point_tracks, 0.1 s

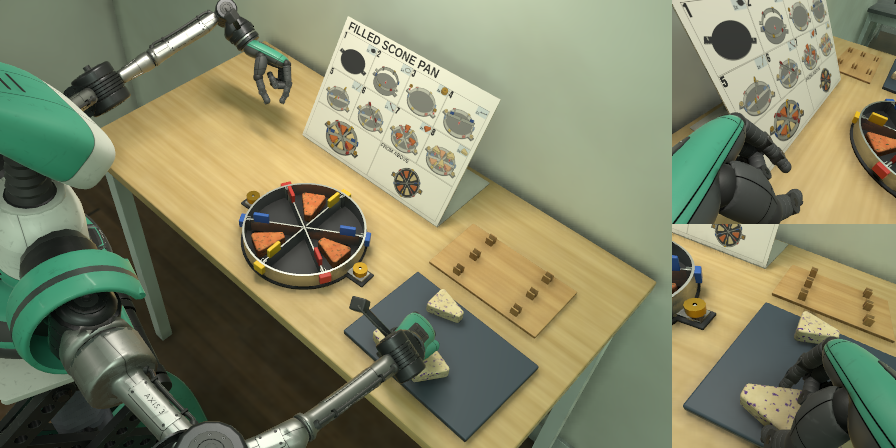R 104 217 1293, -29 43 86, 69 -53 49, 24, tips 15 18 124, 15 71 126, 7 43 71, -10 40 63, -22 39 57. L -141 -289 1624, 3 99 10, -100 4 -8, 9, tips 15 -30 124, 16 -64 125, 6 -43 74, -10 -40 66, -21 -39 60. Base. Camera 2002, 1 -67 -75
0: (417.7, 321.9, 1.190)
1: (384.2, 349.4, 1.282)
2: (400.0, 334.6, 1.304)
3: (0.015, 0.018, 0.124)
4: (0.015, 0.071, 0.126)
5: (0.007, 0.043, 0.071)
6: (-0.010, 0.040, 0.063)
7: (-0.022, 0.039, 0.057)
10: (271.8, 43.8, 1.613)
11: (267.4, 97.3, 1.623)
12: (280.1, 97.0, 1.626)
13: (0.015, -0.030, 0.124)
14: (0.016, -0.064, 0.125)
15: (0.006, -0.043, 0.074)
16: (-0.010, -0.040, 0.066)
17: (-0.021, -0.039, 0.060)
base: (0.000, 0.000, 0.000)

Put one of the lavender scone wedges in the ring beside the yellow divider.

0: (418.5, 315.9, 1.179)
1: (387.4, 341.7, 1.274)
2: (398.0, 332.0, 1.289)
3: (0.015, 0.022, 0.124)
4: (0.015, 0.067, 0.125)
5: (0.006, 0.043, 0.070)
6: (-0.010, 0.041, 0.061)
7: (-0.021, 0.040, 0.056)
10: (271.7, 43.8, 1.613)
11: (267.4, 97.3, 1.623)
12: (280.1, 97.0, 1.626)
13: (0.016, -0.029, 0.124)
15: (0.006, -0.044, 0.074)
